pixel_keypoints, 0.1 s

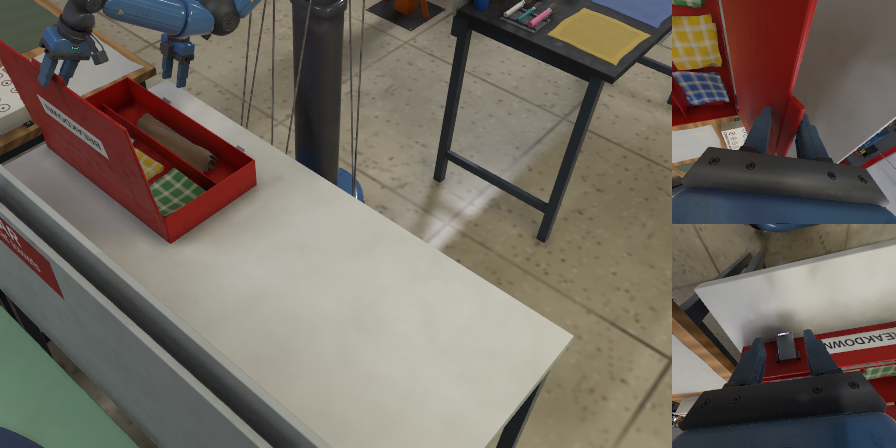R -472 -423 2065, -22 81 54, 74 50 -45, 54. L -620 -317 1556, -52 67 53, -60 16 -79, 35. Base. Camera 1305, 3 -69 -72

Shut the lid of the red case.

R342224500 L248211510218275509238276506 B500500500
